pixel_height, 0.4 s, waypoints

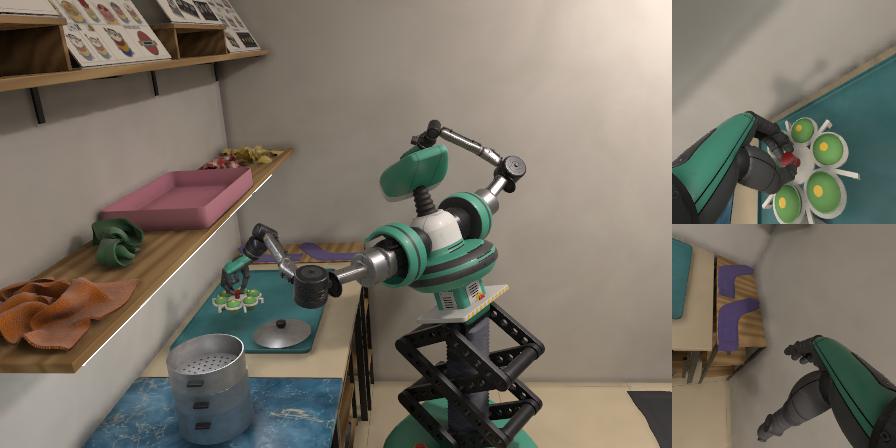R 256 541 2188, -1 100 1, -73 -1 68, 96, tips 15 -12 123, 21 106 124, 4 106 125, -13 107 122, -28 104 102. L -386 752 1680, -6 100 -3, 100 6 6, 12, tips 16 -32 124, 23 -61 125, 6 -59 124, -10 -43 56, -22 -42 51. Base. Camera 885, -2 31 95, 100 8 0

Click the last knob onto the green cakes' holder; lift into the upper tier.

R410176344500500500500 L230290178500498500488t502482494i499509497m500510495r500500500l501501500 B500500500
